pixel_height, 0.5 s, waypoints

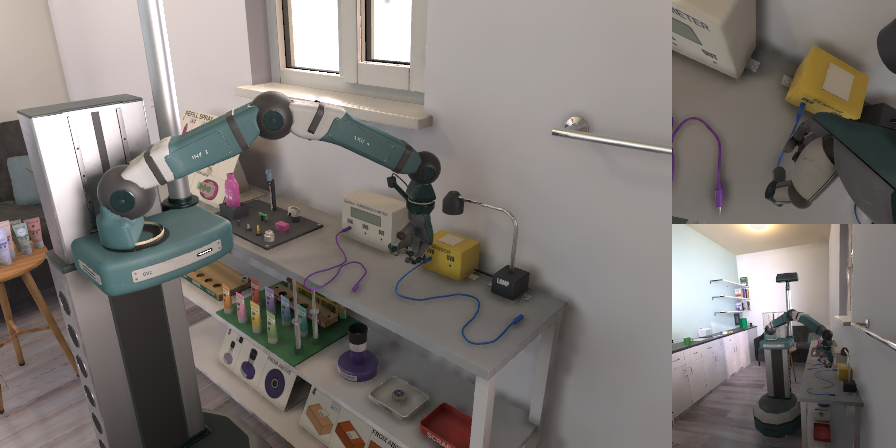R 136 608 1158, -59 76 -25, 70 64 32, 14, tips 17 26 107, 17 68 108, 7 43 74. Base. Camera 674, -1 40 92, 100 3 0

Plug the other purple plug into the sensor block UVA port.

R391263066511408531499t500500500i500500500m500500500 B500500500
